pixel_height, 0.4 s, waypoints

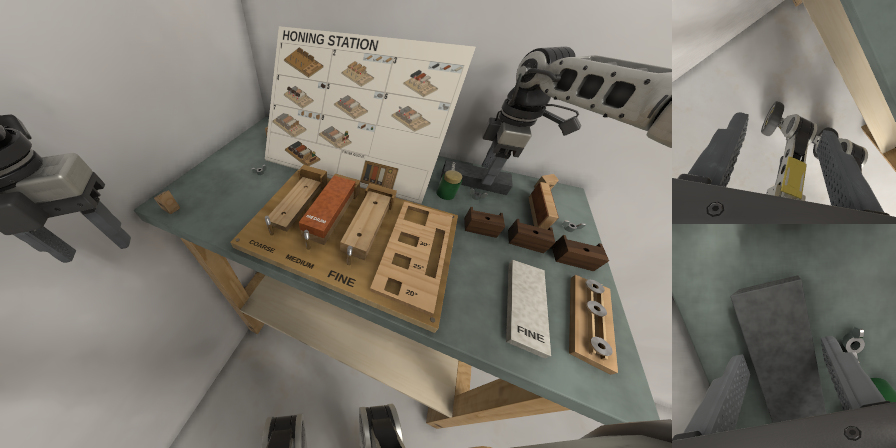R 355 346 475, 0 100 -1, -38 -1 -93, 60. L -335 272 204, 0 100 0, 94 0 34, 58. Base. Head -5 48. Camera 384, 0 75 67, 100 0 0

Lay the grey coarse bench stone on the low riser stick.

R483176018500500500500 L091244112499499500500 B500500500
